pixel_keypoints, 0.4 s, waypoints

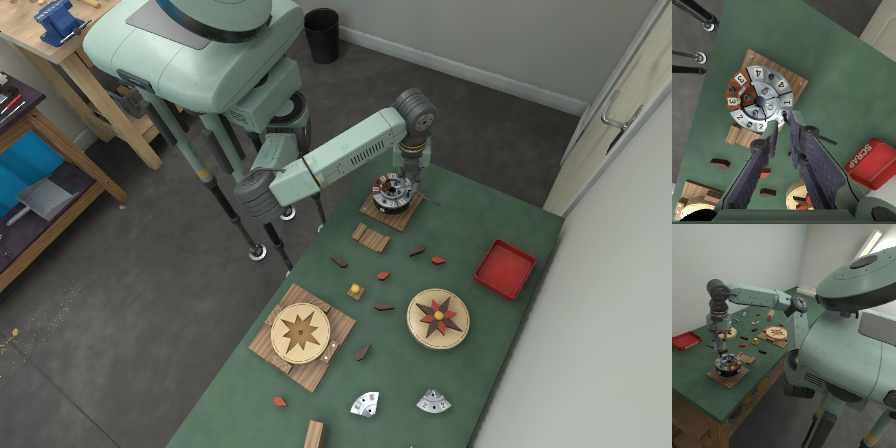R 187 -110 1006, 11 48 87, 99 4 -15, 15. Base. Camera 996, -11 -47 -87

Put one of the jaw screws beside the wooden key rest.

R562383513556421517564433507 B500500500
